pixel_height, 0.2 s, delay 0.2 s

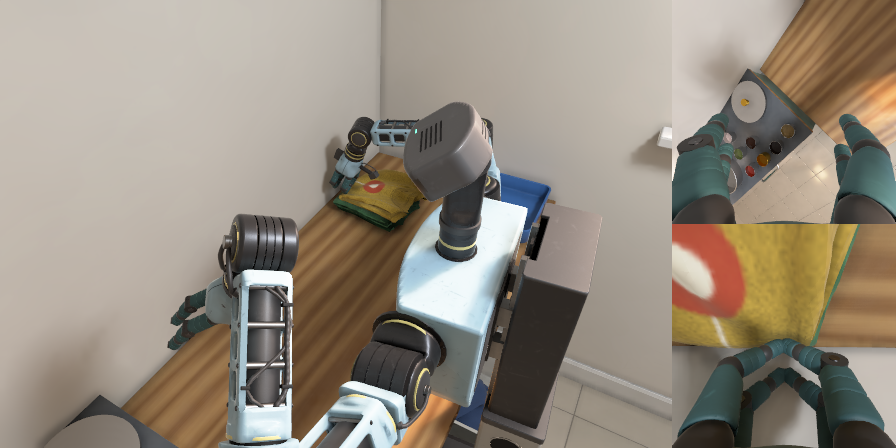R -22 919 1303, -29 94 18, -51 0 -86, 0, tips 18 -6 129, 19 3 130, -19 5 130, -19 -4 130. L -185 586 477, -39 91 16, 92 37 16, 112, tips 19 66 131, 19 -66 131, -19 -66 131, -19 67 131. Base. Camera 987, -3 63 77, 100 4 0

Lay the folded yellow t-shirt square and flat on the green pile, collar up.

R339188068500500500500t500527481i500461463m500460464r500540464 L223333401500500500500t500500500i500500500m500501500r500500500 B500500500
